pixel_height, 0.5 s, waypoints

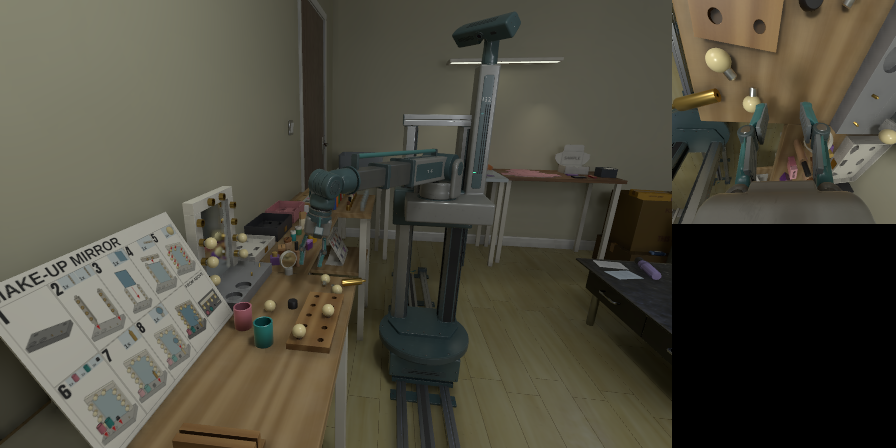R -70 405 958, -19 98 2, -98 -18 -9, 40. Base. Camera 492, 0 29 96, 100 -1 0

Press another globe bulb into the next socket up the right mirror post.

R324262067494529479500 B500500500
